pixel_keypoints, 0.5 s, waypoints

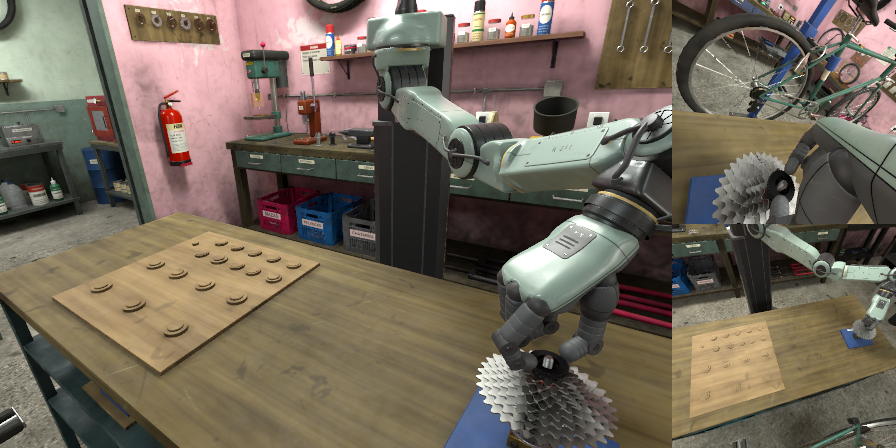R 235 156 409, 3 93 37, -98 10 -16, 18, tips 22 30 129, 23 81 131, 8 54 76, -13 52 67. Base. Camera 450, -5 -93 -37

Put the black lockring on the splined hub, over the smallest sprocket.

R725567500713694523695723472t500495500i499508500m500499505r500498505 B500500500
